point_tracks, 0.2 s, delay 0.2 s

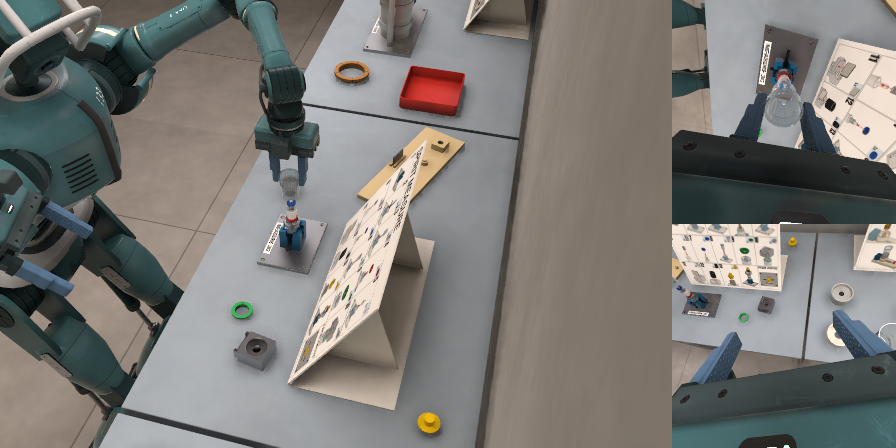R -373 47 1020, 74 50 46, 4 64 -77, 110. L -90 -92 1385, 0 71 70, 97 18 -18, 41. Base. Camera 1092, 1 -71 -70
0: (-8.8, 213.6, 0.965)
1: (82.5, 226.6, 1.069)
2: (60.6, 288.6, 0.970)
10: (285.6, 124.9, 1.301)
11: (303.8, 177.9, 1.379)
12: (273.5, 172.6, 1.390)
base: (0.000, 0.000, 0.000)

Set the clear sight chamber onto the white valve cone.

0: (-8.8, 213.7, 0.965)
1: (82.4, 226.7, 1.069)
2: (60.6, 288.7, 0.970)
10: (285.5, 127.2, 1.305)
11: (302.4, 179.8, 1.384)
12: (275.2, 175.2, 1.394)
